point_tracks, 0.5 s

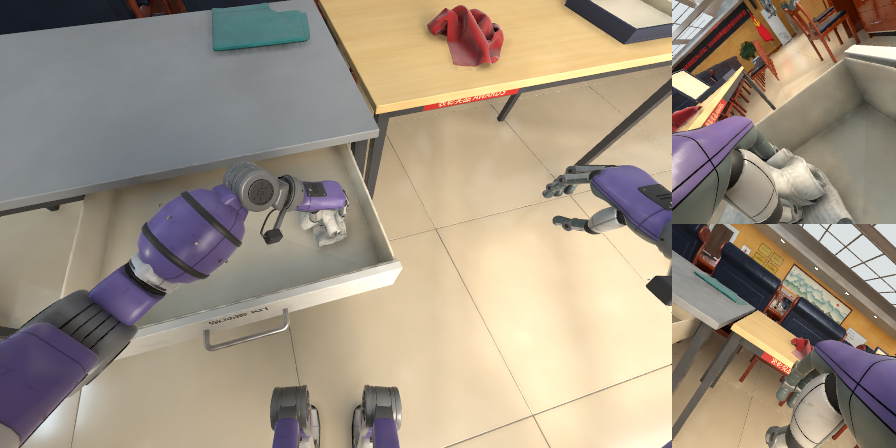R 358 -29 430, -8 11 99, -16 -98 9, 30, tips 15 24 124, 21 69 125, 4 69 125, -12 69 121. L -5 -10 597, 15 39 91, -93 37 -1, 16, tips 15 -24 126, 22 -55 127, 4 -55 126, -13 -49 122. Base. Head 0 60. Camera 1191, 0 -50 -87
0: (650.0, 187.2, 0.311)
1: (561.0, 220.2, 0.428)
2: (553.5, 189.9, 0.432)
3: (0.015, 0.024, 0.124)
4: (0.021, 0.069, 0.125)
5: (0.004, 0.069, 0.125)
6: (-0.012, 0.069, 0.121)
10: (322.8, 191.5, 0.488)
11: (325.5, 221.3, 0.597)
12: (340.3, 215.4, 0.598)
13: (0.015, -0.024, 0.126)
14: (0.022, -0.055, 0.127)
15: (0.004, -0.055, 0.126)
16: (-0.013, -0.049, 0.122)
base: (0.000, 0.000, 0.000)
head: (-0.001, 1.049)

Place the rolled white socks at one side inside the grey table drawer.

0: (649.9, 187.2, 0.311)
1: (560.9, 220.1, 0.428)
2: (553.4, 189.9, 0.432)
6: (-0.012, 0.070, 0.121)
10: (323.2, 191.4, 0.490)
11: (320.0, 223.9, 0.598)
12: (346.4, 213.3, 0.599)
13: (0.015, -0.010, 0.125)
14: (0.022, -0.080, 0.128)
15: (0.004, -0.081, 0.127)
16: (-0.014, -0.077, 0.124)
head: (-0.001, 1.047)
